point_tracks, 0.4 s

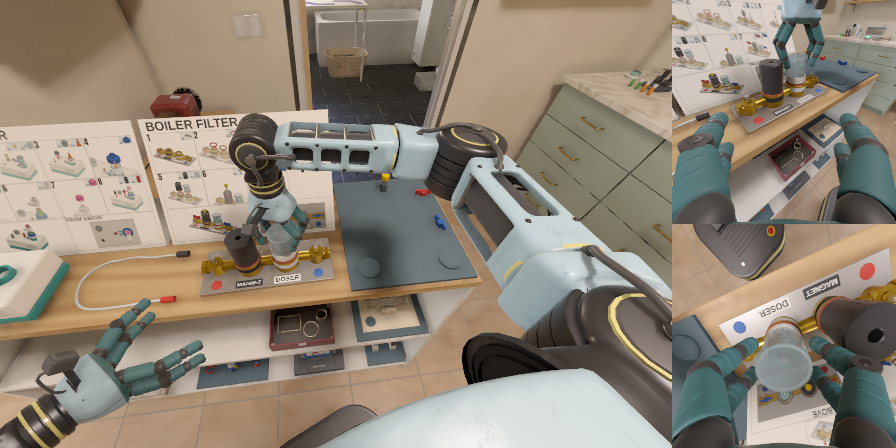R -118 26 551, 0 66 75, -97 -19 16, 52, tips 18 -34 131, 19 34 131, -19 35 131, -19 -35 131. L -279 181 432, 50 -41 77, 85 40 -34, 112, tips 19 66 131, 19 -66 131, -19 -66 131, -19 66 131. Base. Head -27 49. Camera 544, 0 -66 -75
0: (268.4, 193.3, 0.461)
1: (295.3, 238.7, 0.545)
2: (263.8, 232.1, 0.557)
3: (0.018, -0.034, 0.131)
4: (0.019, 0.034, 0.131)
5: (-0.019, 0.035, 0.131)
6: (-0.019, -0.035, 0.131)
10: (76.9, 398.3, 0.340)
11: (194.0, 354.0, 0.409)
12: (143.9, 311.3, 0.454)
13: (0.019, 0.066, 0.131)
14: (0.019, -0.066, 0.131)
15: (-0.019, -0.066, 0.131)
16: (-0.019, 0.066, 0.131)
base: (0.000, 0.000, 0.000)
head: (-0.469, 0.851)

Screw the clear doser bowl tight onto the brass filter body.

0: (268.5, 193.3, 0.460)
1: (292.5, 238.1, 0.546)
2: (266.5, 232.6, 0.555)
3: (0.018, -0.027, 0.131)
4: (0.019, 0.028, 0.131)
5: (-0.019, 0.028, 0.131)
6: (-0.019, -0.028, 0.131)
10: (76.9, 398.2, 0.340)
11: (194.0, 354.0, 0.410)
12: (143.9, 311.3, 0.454)
